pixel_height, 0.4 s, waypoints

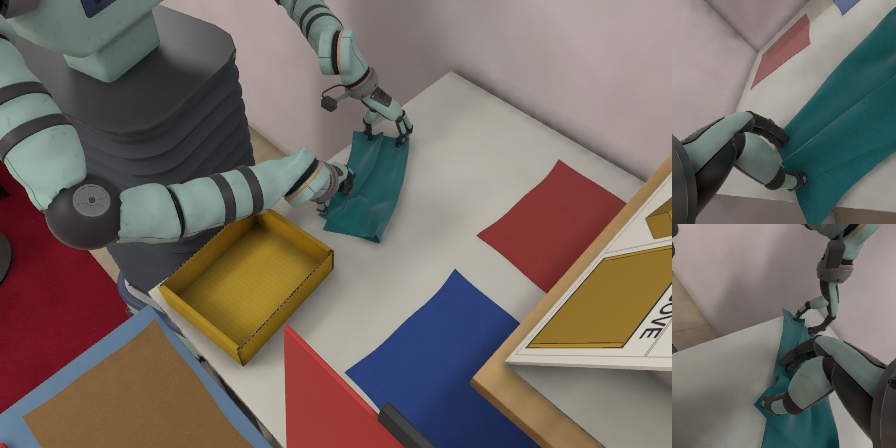R -14 767 605, 2 100 4, 55 -4 83, 45, tips 12 10 104, 18 68 105, 3 68 105. L 87 766 757, -1 100 0, -97 -1 24, 45, tips 12 -11 105, 18 -68 105, 3 -68 105. Base. Camera 780, -1 81 58, 100 1 0

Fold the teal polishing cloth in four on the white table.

R332199013500499500504t501497501i500503500m500502500 L383138012500500500505t500502500i500498500m500497500 B500500500
